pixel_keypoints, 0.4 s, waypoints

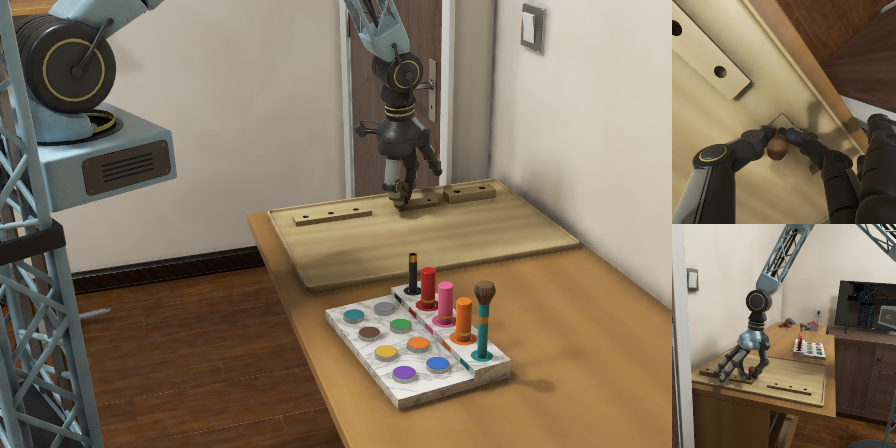R 146 -67 1736, 9 87 49, 47 -47 75, 12, tips 0 -26 176, 30 112 167, 0 10 177, -30 114 166. Camera 690, -4 -91 -41

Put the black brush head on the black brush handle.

R564358492565438496569432490t500536482i500491505m500454467r500487508
